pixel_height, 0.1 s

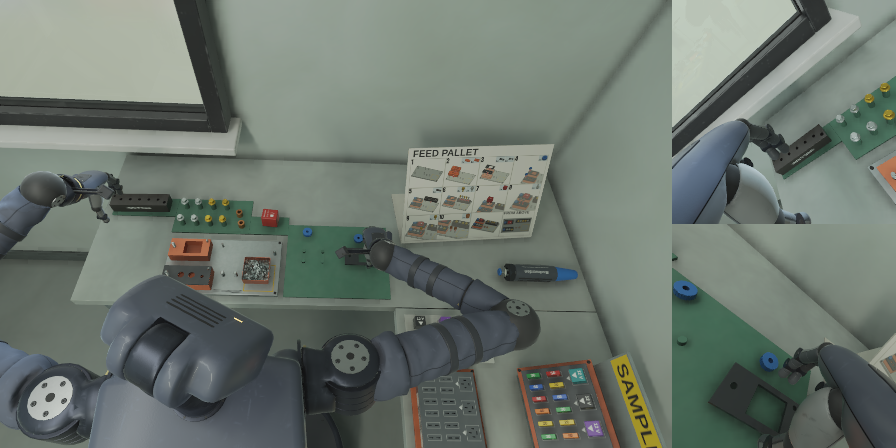R 140 1020 570, 1 100 5, 1 -5 100, 66, tips 15 7 124, 23 87 125, 7 87 125, -10 41 65, -21 39 59. L -523 834 587, -1 100 1, -1 1 -100, 69, tips 15 -5 124, 23 -88 126, 6 -89 126, -10 -40 66, -21 -39 60. Camera 1062, 4 84 55, 100 -5 0

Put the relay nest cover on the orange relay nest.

R367252038496502497499t500500500i500500500m500499500r500500500l500500500 L110203227500500500501t500501500i500499500m500500500r500500500l500500500
